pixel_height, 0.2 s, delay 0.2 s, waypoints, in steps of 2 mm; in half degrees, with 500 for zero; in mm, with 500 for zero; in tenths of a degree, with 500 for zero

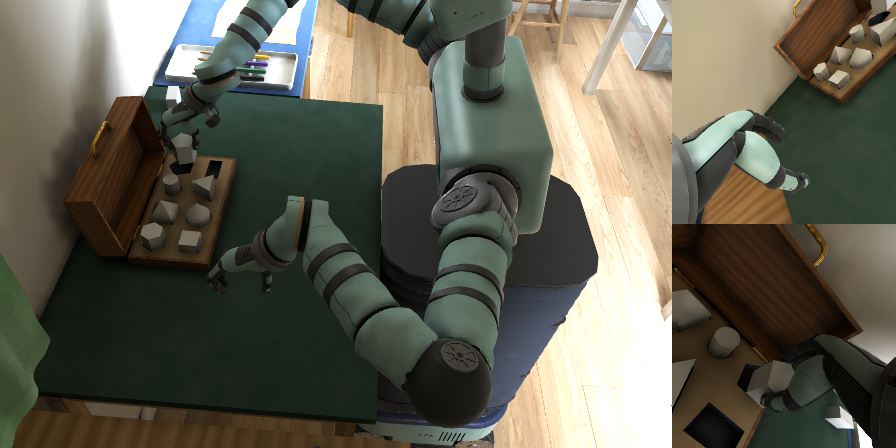R -295 837 925, 1 100 0, -100 1 6, 39, tips 13 11 105, 18 62 105, 3 62 106. L -110 766 515, 0 100 0, 100 0 -6, 55, tips 12 -6 105, 18 -73 106, 3 -73 105. Base. Camera 1728, 4 76 65, 100 -5 0

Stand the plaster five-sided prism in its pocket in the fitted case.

R175151439499499501486t500516498i500493499m500494498 L244284481500502500501t500500500i500500500m500500500 B501500500
